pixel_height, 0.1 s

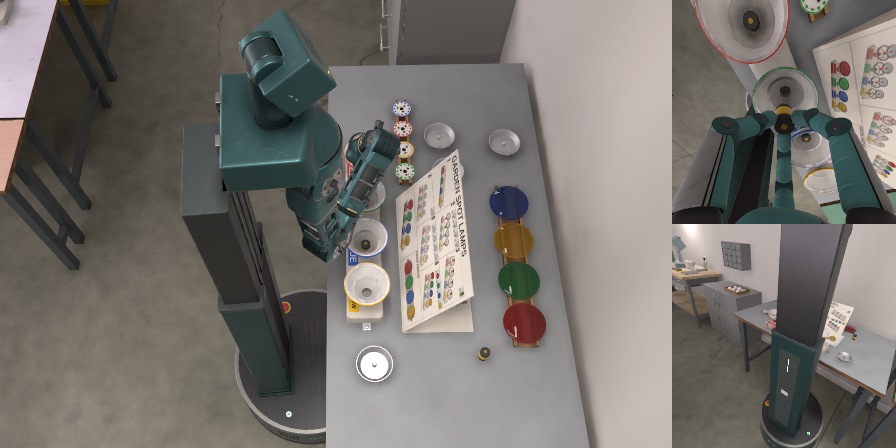R 38 1530 963, 0 100 0, 58 0 -81, 20, tips 0 -18 152, 16 9 153, -16 9 152. Base. Camera 1741, -2 88 47, 100 3 0

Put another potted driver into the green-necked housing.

R365176210500500500486t500510496i485491492m513493493
